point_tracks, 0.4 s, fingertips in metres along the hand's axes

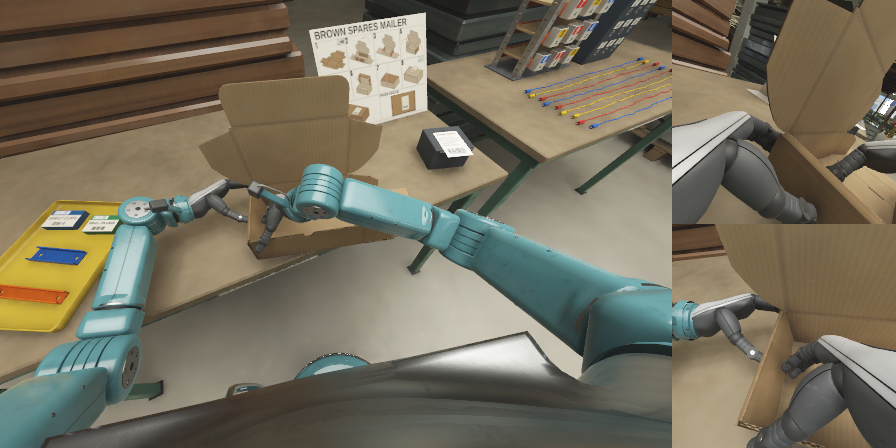R -164 18 512, -60 68 41, -9 -57 81, 88, tips 15 -7 124, 21 96 126, 4 96 125. L -207 -49 562, 92 31 24, -16 85 -51, 75, tips 15 -2 125, 21 -93 126, 4 -91 125. Base. Head -10 56. Camera 1310, 0 -56 -83
0: (290.6, 191.7, 0.462)
1: (258.9, 246.2, 0.468)
2: (266.8, 217.6, 0.556)
3 thumb: (0.015, -0.007, 0.124)
4 index: (0.021, 0.096, 0.126)
5 middle: (0.004, 0.096, 0.125)
10: (201.9, 186.9, 0.534)
11: (245.9, 219.3, 0.538)
12: (258.8, 188.9, 0.586)
13 thumb: (0.015, -0.002, 0.125)
14 index: (0.021, -0.093, 0.126)
15 middle: (0.004, -0.091, 0.125)
base: (0.000, 0.000, 0.000)
head: (-0.183, 0.974)

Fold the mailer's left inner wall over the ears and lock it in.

0: (292.2, 195.0, 0.470)
1: (259.6, 247.1, 0.470)
2: (263.9, 222.8, 0.548)
3 thumb: (0.015, 0.004, 0.126)
4 index: (0.021, 0.090, 0.126)
5 middle: (0.004, 0.093, 0.125)
10: (202.6, 187.0, 0.535)
11: (246.6, 219.4, 0.539)
12: (259.4, 189.3, 0.587)
14 index: (0.021, -0.091, 0.126)
